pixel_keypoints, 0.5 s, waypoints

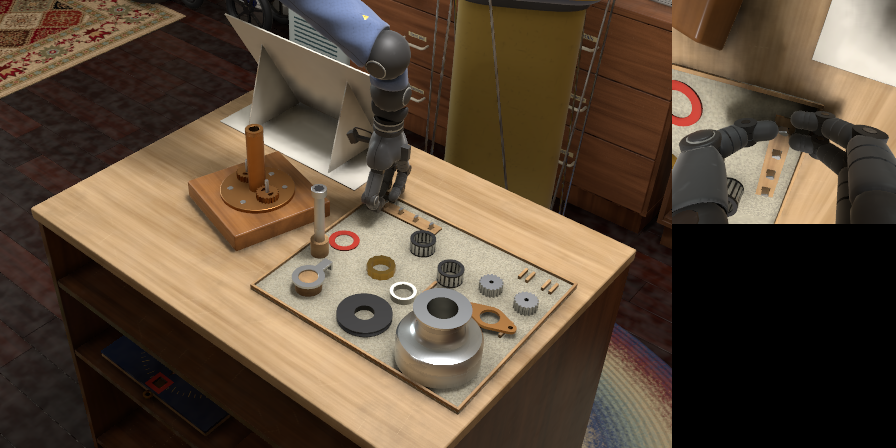R 98 -46 1919, -2 79 62, 48 -53 70, 13, tips 0 -18 158, 15 17 160, -15 17 160. Base. Camera 1175, 0 -78 -62

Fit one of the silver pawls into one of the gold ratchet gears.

R549394500543471501548461499t500502500i500498501m500497500 B500500500
